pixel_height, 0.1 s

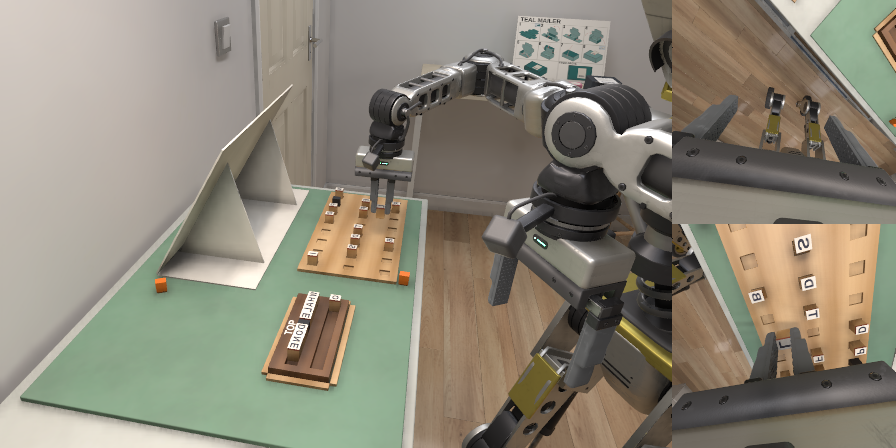R 109 483 928, 0 100 1, -98 0 19, 17. L 209 332 385, 0 100 0, -33 0 95, 110. Base. Camera 570, 2 49 87, 100 -3 0

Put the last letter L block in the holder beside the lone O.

R373217088500500500483 L534329237 B500500500
